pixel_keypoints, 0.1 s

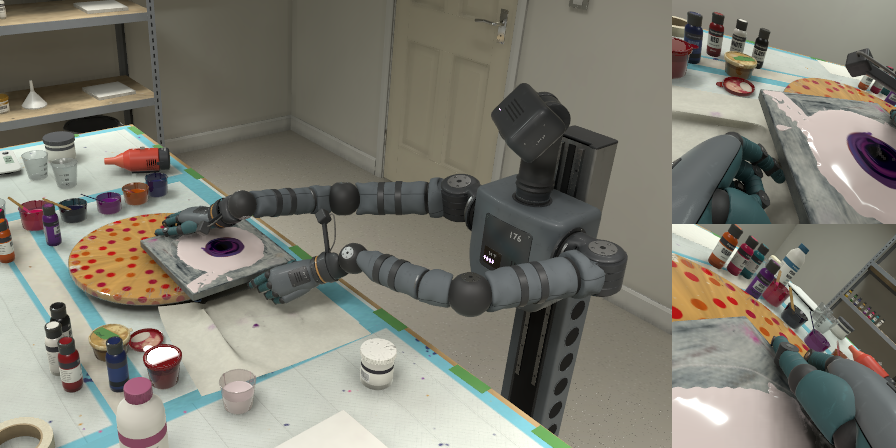R -353 55 1695, -30 75 60, -81 -53 26, 0, tips 64 97 79, 23 81 105, 5 84 111, -13 78 106, -31 69 91. L -151 121 1558, -51 19 84, 79 -28 54, 38, tips 15 -11 124, 15 -83 125, 6 -44 74, -10 -40 66, -22 -39 60. Camera 873, 4 -89 -46

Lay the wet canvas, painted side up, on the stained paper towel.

R358479499353540499347533499t500498503i500500500m500500500r500500500l500500500 L455571500442574501418589499t501500500i500500500m500500500r500500500l500500500
